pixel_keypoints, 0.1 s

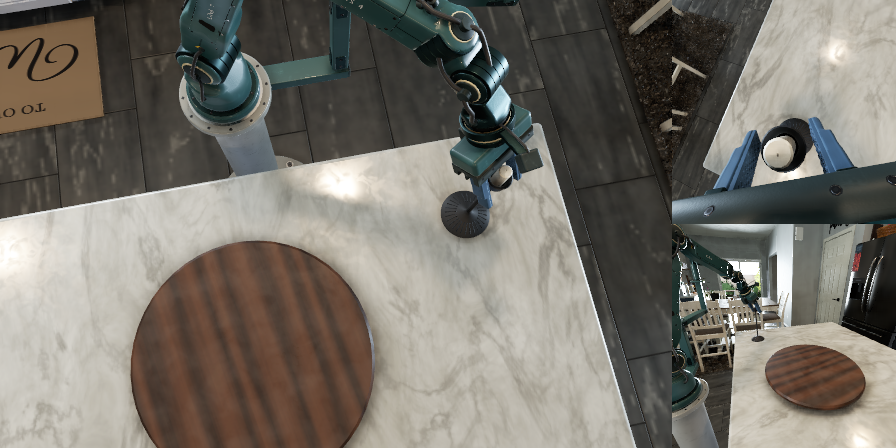R 243 -57 830, 34 55 77, -73 67 -16, 53. Camera 1906, 1 -23 -97

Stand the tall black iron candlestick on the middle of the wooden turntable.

R651360500666434495657448505
